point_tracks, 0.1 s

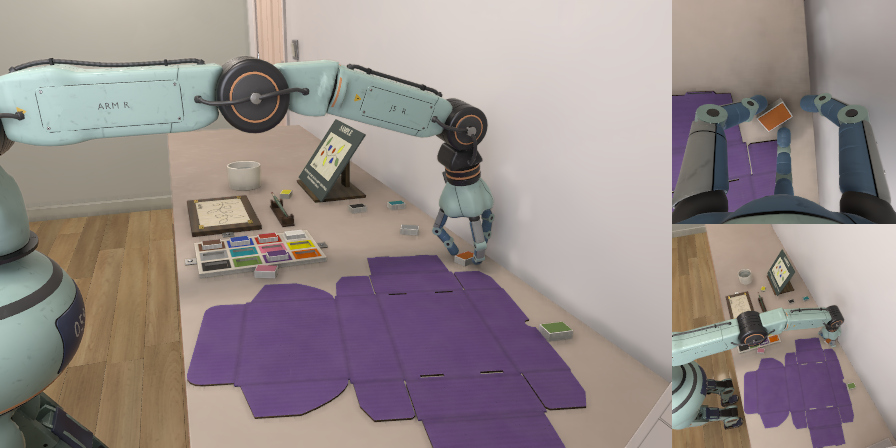R 255 48 992, 20 85 48, 91 2 -42, 44, tips 0 -30 146, 26 15 146, -26 15 146. Base. Camera 418, 0 -94 -35
0: (464.0, 192.3, 0.935)
1: (452.5, 247.4, 1.006)
2: (486.9, 248.7, 0.979)
3: (0.000, -0.030, 0.146)
4: (0.026, 0.015, 0.146)
5: (-0.026, 0.015, 0.146)
base: (0.000, 0.000, 0.000)

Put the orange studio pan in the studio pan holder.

0: (463.7, 193.5, 0.935)
1: (451.8, 248.5, 1.007)
2: (487.2, 249.8, 0.979)
3: (0.000, -0.031, 0.147)
4: (0.027, 0.016, 0.147)
5: (-0.027, 0.016, 0.147)
